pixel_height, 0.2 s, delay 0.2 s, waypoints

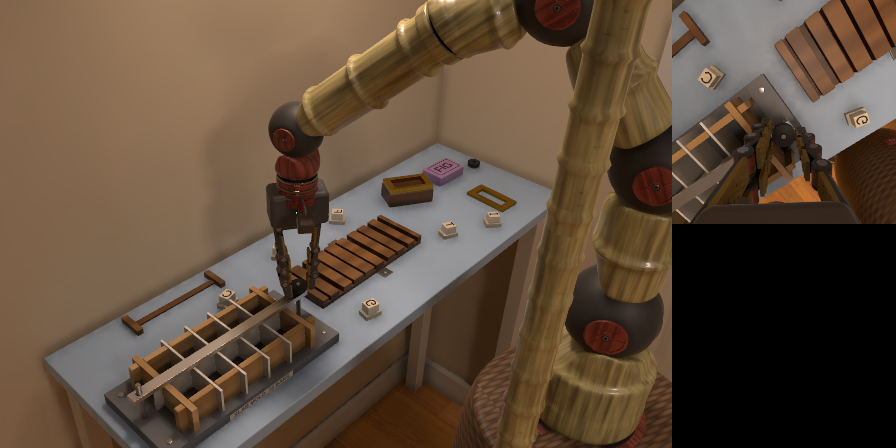R -48 734 918, 0 100 0, 97 0 24, 28. Camera 834, 1 56 83, 100 -2 0

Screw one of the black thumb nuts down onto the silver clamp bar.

R297278100500610500472
